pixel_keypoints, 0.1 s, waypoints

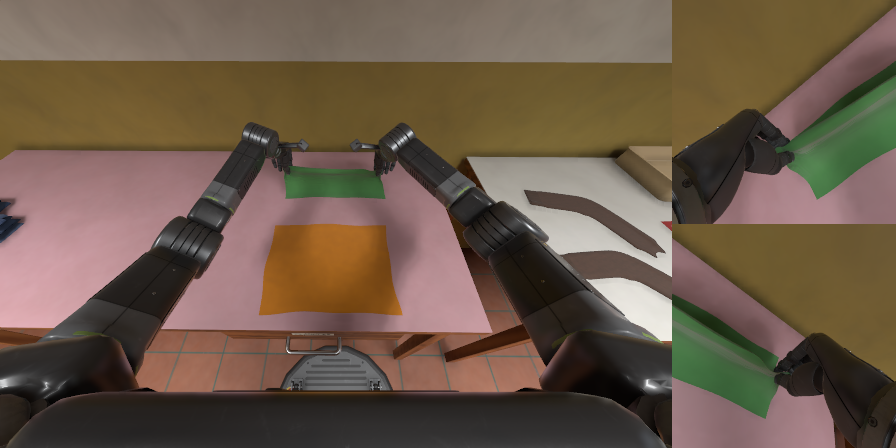R 145 -180 772, 1 55 84, 6 -83 55, 0, tips 16 42 125, 22 53 127, 2 47 124, -13 47 121, -28 49 109. L -167 -190 781, 0 55 84, -6 84 -55, 0, tips 16 -39 125, 22 -50 126, 5 -50 125, -13 -47 122, -27 -49 109. Base. Head 0 52. Camera 1411, 0 -60 -80

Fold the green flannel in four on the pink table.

R549373459542422467542415467t504538478i496475487m502494496r500500500l501501500 L442369459449417468450411467t505461478i497523489m500509495r500500500l500500500 B500500500 E500500
